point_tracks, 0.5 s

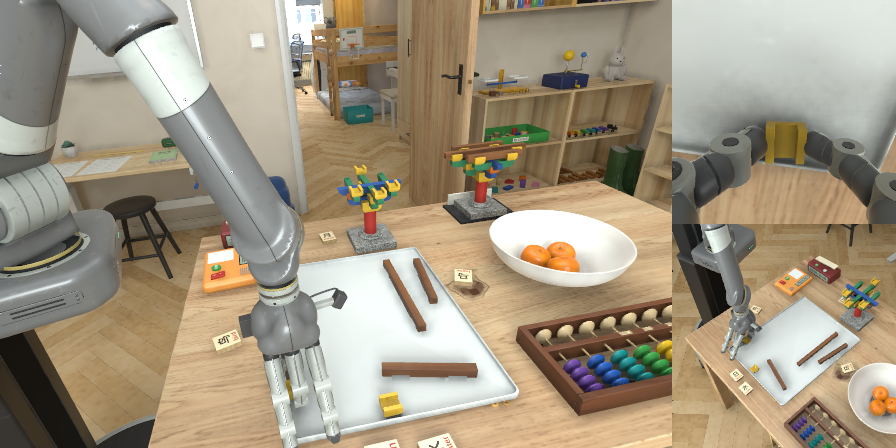R -68 262 650, 8 91 42, 31 37 -88, 24, tips 0 -24 175, 30 117 163, 0 23 178, -30 114 166. Base. Camera 552, -7 -89 -45
0: (284.1, 323.4, 0.600)
1: (291.3, 371.8, 0.670)
2: (297.0, 391.0, 0.631)
3: (0.000, -0.024, 0.175)
4: (0.030, 0.117, 0.163)
5: (0.000, 0.023, 0.178)
6: (-0.030, 0.114, 0.166)
base: (0.000, 0.000, 0.000)

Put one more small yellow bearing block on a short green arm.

0: (285.0, 278.5, 0.599)
1: (292.6, 334.4, 0.661)
2: (297.7, 345.2, 0.636)
3: (0.000, -0.006, 0.169)
4: (0.030, 0.102, 0.173)
5: (0.000, -0.003, 0.167)
6: (-0.030, 0.109, 0.169)
